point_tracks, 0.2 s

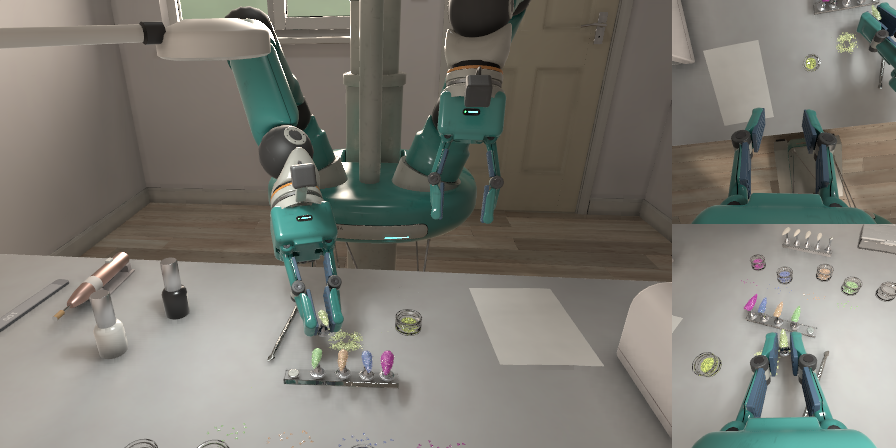R -15 98 491, 22 82 -52, -97 12 -22, 14. L 150 -17 552, -7 99 8, -97 -9 25, 44. Camera 331, -2 -91 -41
0: (300.5, 222.5, 0.554)
1: (336.5, 313.3, 0.495)
2: (305.2, 318.5, 0.488)
10: (470.6, 105.8, 0.542)
11: (433.8, 206.2, 0.560)
12: (489.6, 210.4, 0.544)

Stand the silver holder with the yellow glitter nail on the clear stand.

0: (284.0, 225.1, 0.546)
1: (327.5, 315.0, 0.492)
2: (297.8, 322.2, 0.482)
10: (470.7, 105.7, 0.542)
11: (433.9, 206.1, 0.560)
12: (489.7, 210.3, 0.544)
